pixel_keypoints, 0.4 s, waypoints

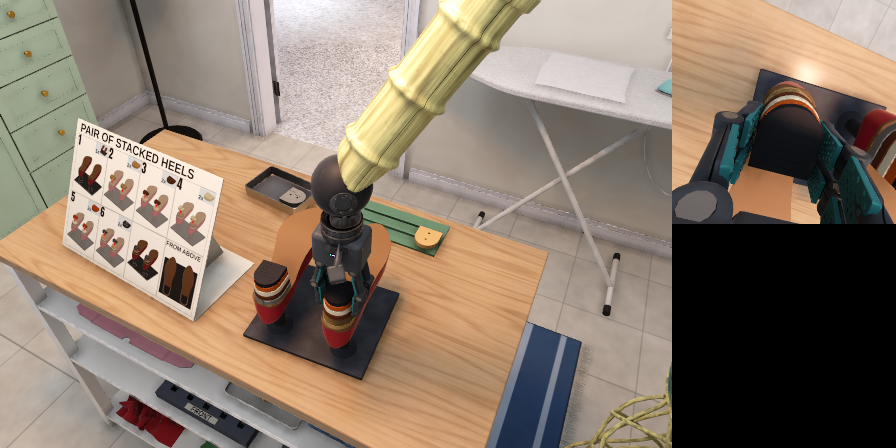R 11 117 864, 1 74 67, -92 -26 30, 53. Base. Camera 1693, -1 -74 -67

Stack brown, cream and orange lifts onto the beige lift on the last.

R505533508523617509488599506 B500500500
